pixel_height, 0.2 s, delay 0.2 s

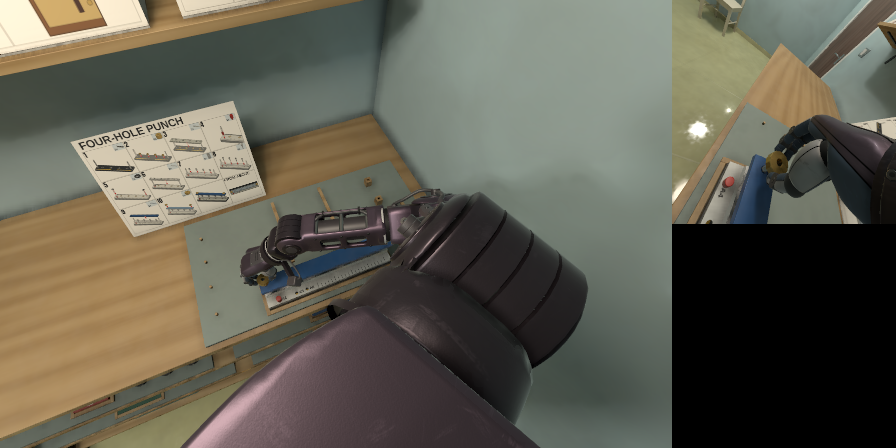R -176 681 239, 0 100 0, -99 0 -12, 23, tips 13 20 104, 20 56 105, 5 54 105, -9 35 47, -18 35 43. Base. Head -48 60. Camera 827, 0 87 50, 100 0 0

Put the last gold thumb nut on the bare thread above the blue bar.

R262279135500500500485t500513497i498494498m501493497r500500500l501499500 B500500500 E501500
